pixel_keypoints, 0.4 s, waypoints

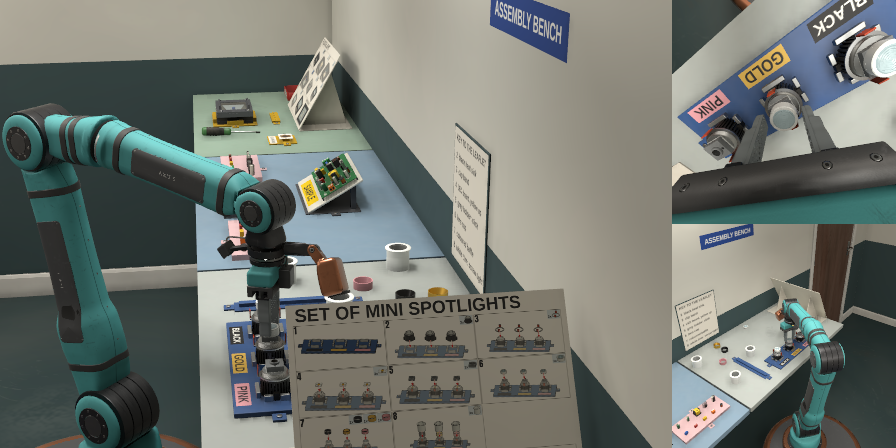R -121 181 1844, 1 95 33, 20 -32 92, 44. Base. Camera 858, -1 -95 -33

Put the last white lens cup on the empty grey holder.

R465532498465635498465614499 B500500500
